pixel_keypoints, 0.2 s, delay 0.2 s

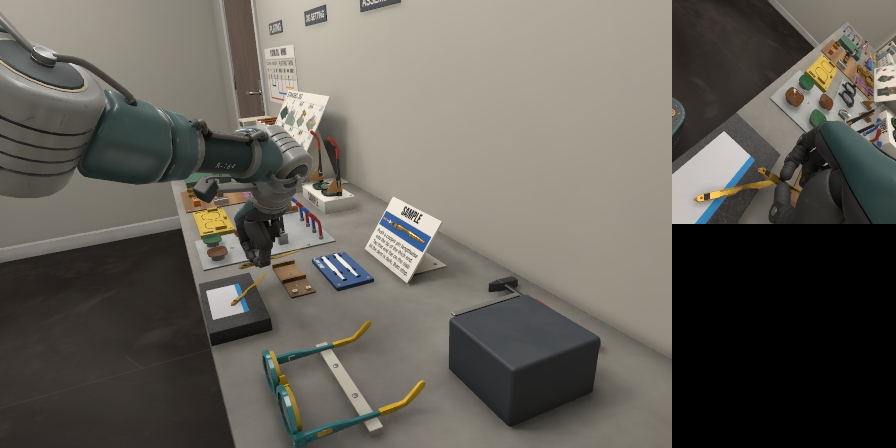R -132 70 772, 7 94 35, -52 -26 81, 0, tips 18 36 106, 19 55 108, 6 44 65, -10 41 58, -21 41 53. Base. Camera 382, -7 -93 -35

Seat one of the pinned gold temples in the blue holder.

R433452505441557504441549507t500504499i501496498m500500500r500500500l500500500
